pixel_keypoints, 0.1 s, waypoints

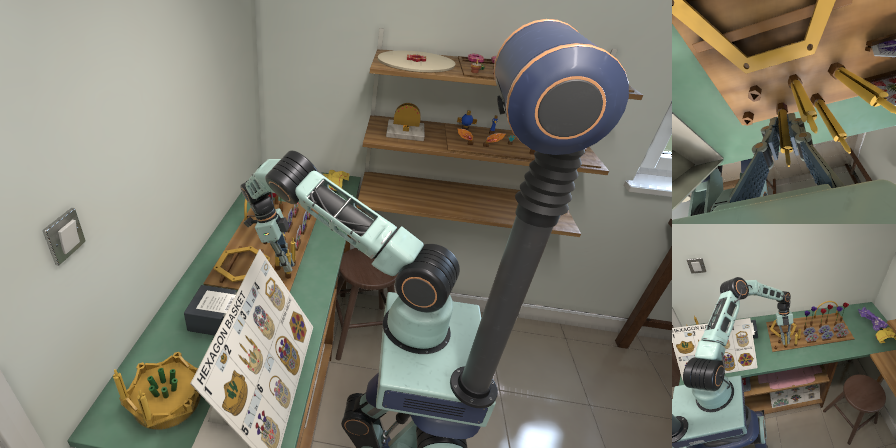R -157 130 1423, 29 82 49, 16 -54 83, 14. Base. Camera 970, 6 -83 -55

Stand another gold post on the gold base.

R437472459450524464451518456 B500501499
